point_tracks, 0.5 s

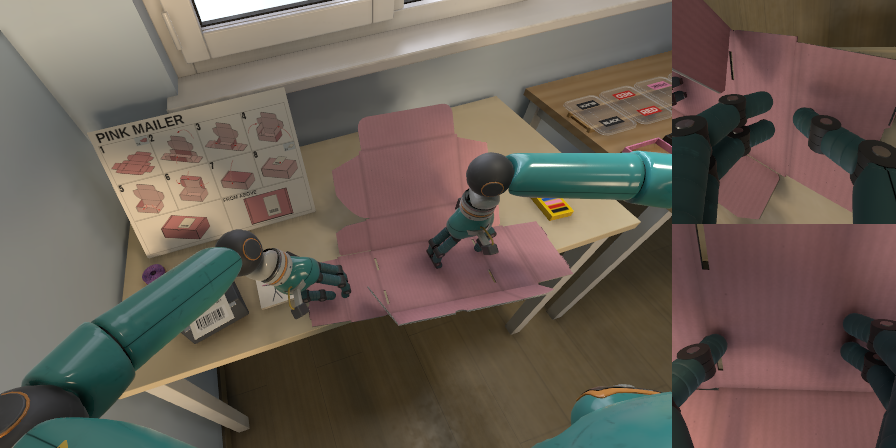R 266 63 739, 6 61 79, -96 26 -12, 84, tips 0 -51 145, 12 50 146, -12 50 146. L -1 135 676, 63 39 67, -75 51 41, 13, tips 0 15 145, 12 -16 147, -12 -14 146. Base. Camera 657, -8 -62 -78
0: (470.8, 217.4, 0.644)
1: (478.4, 245.4, 0.745)
2: (434.9, 258.2, 0.732)
3: (0.000, -0.051, 0.145)
4: (0.012, 0.050, 0.146)
5: (-0.012, 0.050, 0.146)
10: (291.3, 273.3, 0.595)
11: (328.1, 294.1, 0.683)
12: (340.7, 286.9, 0.669)
13: (0.000, 0.015, 0.145)
14: (0.012, -0.016, 0.147)
15: (-0.012, -0.014, 0.146)
base: (0.000, 0.000, 0.000)

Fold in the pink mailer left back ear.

0: (469.5, 221.7, 0.654)
1: (478.4, 248.3, 0.756)
2: (433.3, 261.7, 0.742)
4: (0.012, 0.059, 0.146)
5: (-0.012, 0.051, 0.146)
10: (265.7, 231.0, 0.684)
11: (308.3, 250.1, 0.763)
12: (317.3, 242.0, 0.745)
13: (0.000, 0.016, 0.146)
14: (0.012, -0.015, 0.147)
15: (-0.012, -0.014, 0.147)
